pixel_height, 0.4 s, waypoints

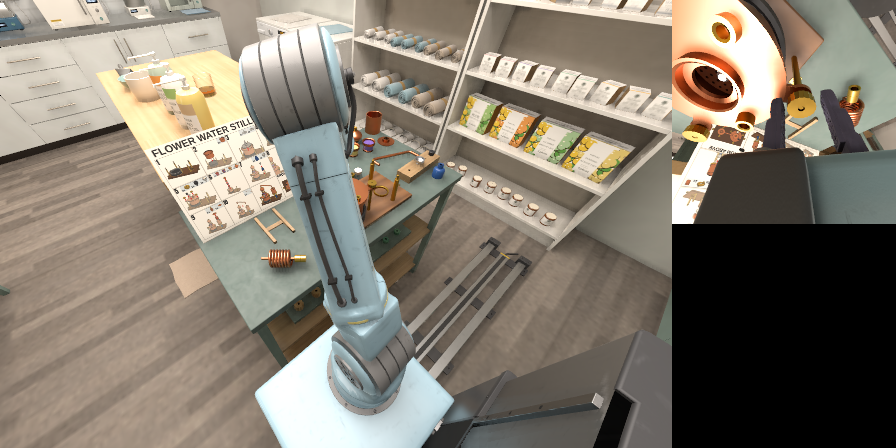R -5 506 535, 0 100 0, -3 0 -100, 37. Base. Camera 643, 0 75 66, 100 0 0

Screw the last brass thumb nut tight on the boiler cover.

R329201138500399500500
